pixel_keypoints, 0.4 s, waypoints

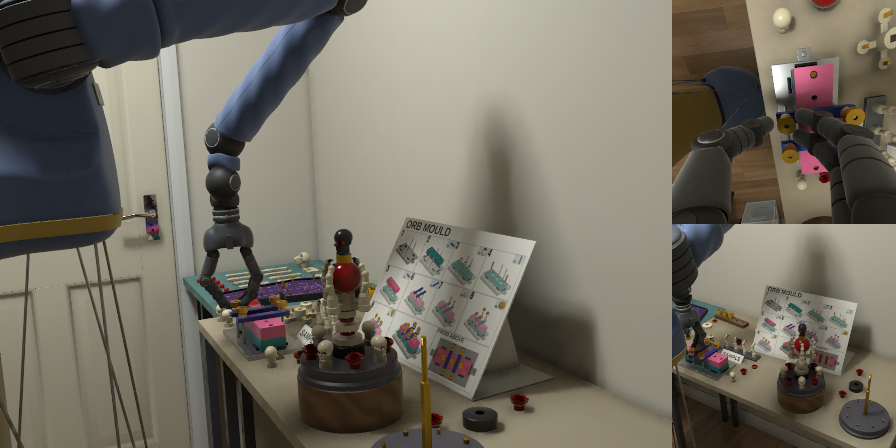R -232 168 1617, 7 99 16, 97 -10 20, 26, tips 0 -25 177, 15 24 178, -15 23 178. Base. Camera 505, -5 -99 -15

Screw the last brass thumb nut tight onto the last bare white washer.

R394533499392613495405608503t500507500i500493500m500493500 B500500500
